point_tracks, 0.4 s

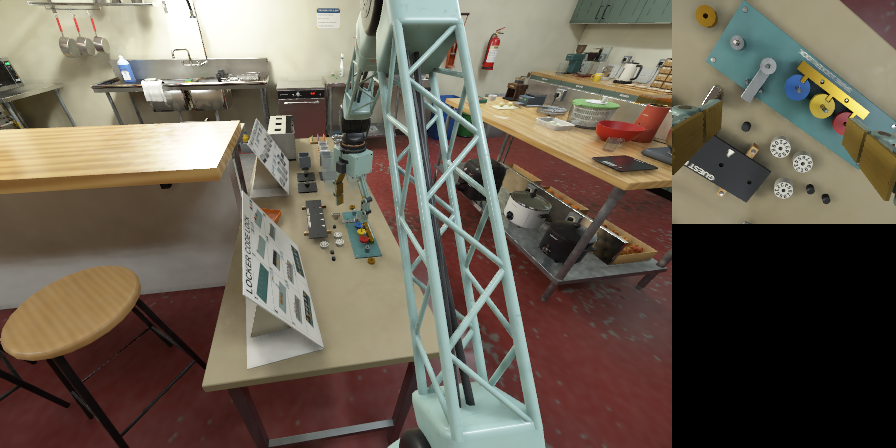R 59 -58 1059, 1 81 58, 60 46 -65, 136. Base. Head -31 36. Camera 680, 0 -81 -59
0: (351.1, 180.1, 0.989)
1: (338.1, 199.9, 1.110)
2: (363.8, 217.1, 1.008)
base: (0.000, 0.000, 0.000)
head: (-0.538, 0.628)

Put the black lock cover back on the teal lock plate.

0: (327.1, 175.5, 1.025)
1: (315.5, 200.5, 1.109)
2: (339.7, 205.0, 1.082)
